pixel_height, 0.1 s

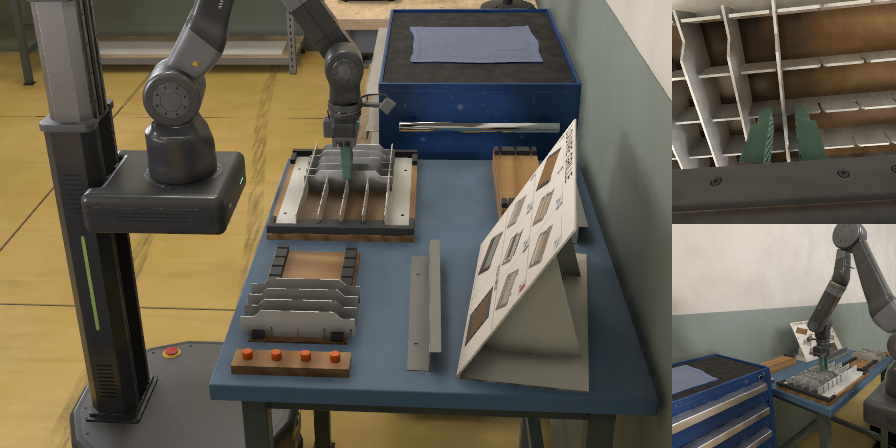R 1 790 1801, 1 100 0, -10 0 -100, 20. Base. Camera 853, -1 45 89, 100 3 0

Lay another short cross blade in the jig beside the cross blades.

R346167068500500500500 B500500500
